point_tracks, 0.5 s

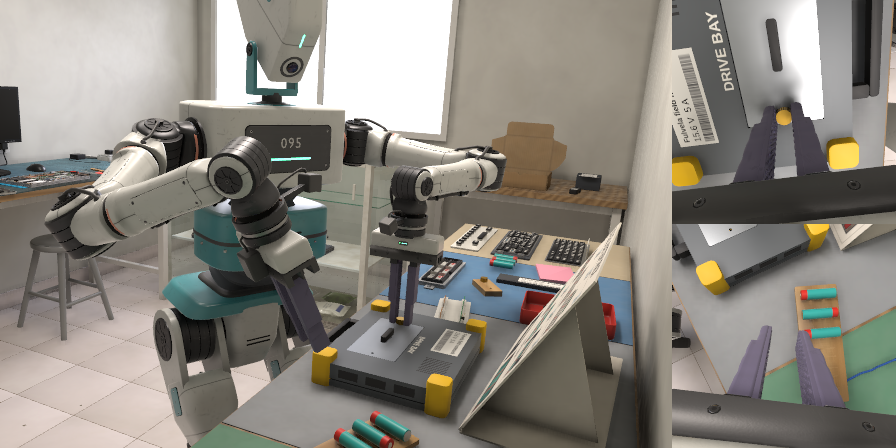R -32 153 828, 32 85 42, 51 23 -83, 28. L 125 178 1160, -5 97 22, -91 -14 39, 17. Base. Camera 492, 5 -97 -23
0: (280.4, 262.4, 0.778)
1: (303.4, 327.7, 0.848)
2: (320.0, 341.0, 0.809)
10: (405.0, 255.8, 1.133)
11: (391.0, 314.0, 1.167)
12: (409.2, 317.8, 1.153)
base: (0.000, 0.000, 0.000)

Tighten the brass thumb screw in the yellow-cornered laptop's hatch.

0: (280.6, 262.0, 0.778)
1: (303.6, 327.4, 0.849)
2: (320.2, 340.7, 0.809)
10: (404.7, 255.8, 1.133)
11: (399.0, 312.6, 1.177)
12: (401.5, 319.0, 1.145)
